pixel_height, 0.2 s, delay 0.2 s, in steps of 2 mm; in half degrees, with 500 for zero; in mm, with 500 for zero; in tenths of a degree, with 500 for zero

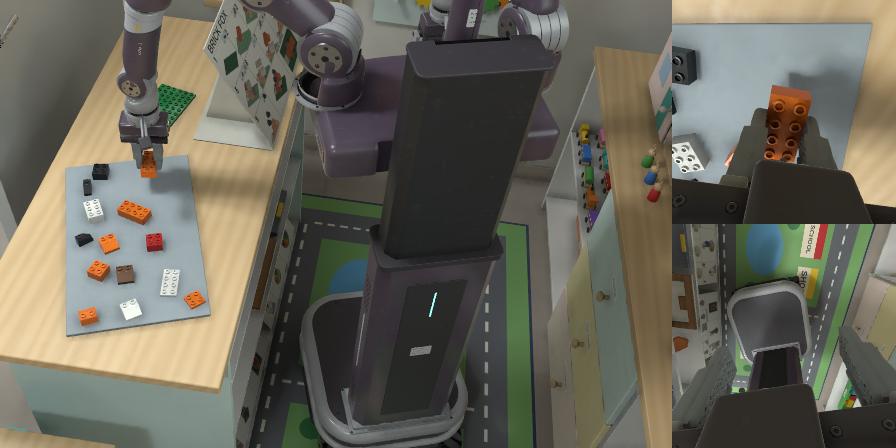R 298 1106 1478, 0 100 0, 98 0 18, 94. L -326 1210 1220, -1 100 0, 100 1 3, 30. Base. Camera 2065, 5 75 66, 100 -6 0

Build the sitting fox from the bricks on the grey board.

R434061479 L153131427500452499470 B500500500
